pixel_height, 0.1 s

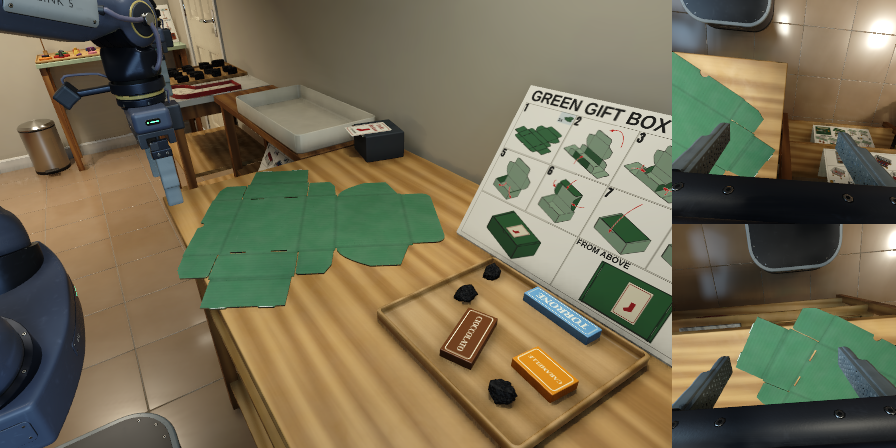R -275 270 600, 0 100 0, -50 0 87, 110. L -407 215 1000, 0 100 0, -50 0 87, 110. Base. Camera 478, -3 52 86, 100 6 0

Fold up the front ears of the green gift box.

R164180208500500500500 L160084263500500500500 B541520497
